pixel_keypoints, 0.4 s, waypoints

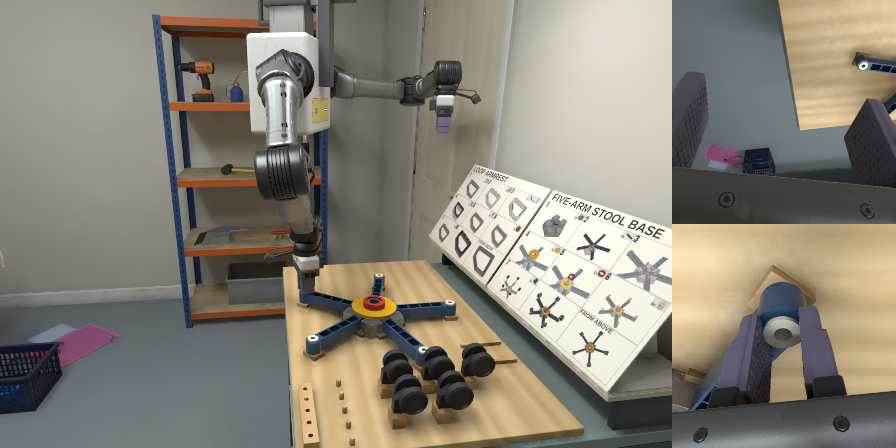R -84 178 1175, -1 96 30, -32 -28 90, 22. L 351 -315 1371, -1 96 29, -20 28 -94, 94. Base. Camera 1406, 1 -96 -29

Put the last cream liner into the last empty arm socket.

R469533500473602484465584515 L608299500
